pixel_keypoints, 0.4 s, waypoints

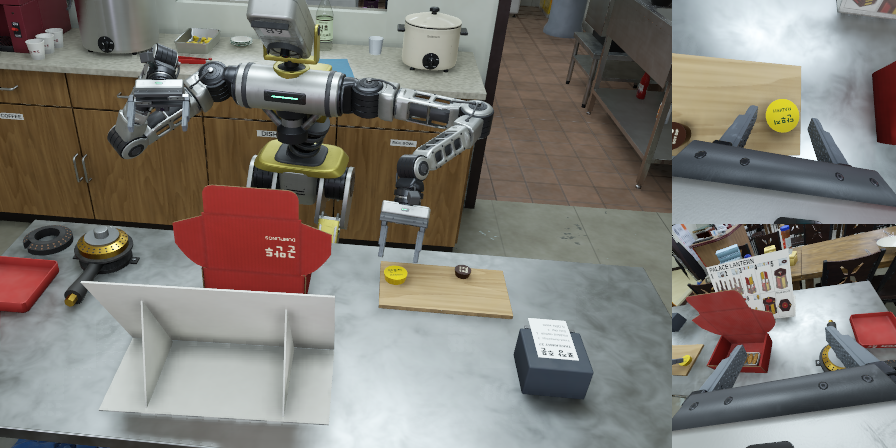R -412 -228 1431, 8 87 -49, -99 3 -11, 110. L 147 73 1456, -17 99 -1, -97 -16 19, 71. Base. Camera 1706, 3 -84 -53

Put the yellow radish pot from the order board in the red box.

R325293500 L566495508541564508575574509 B500500500
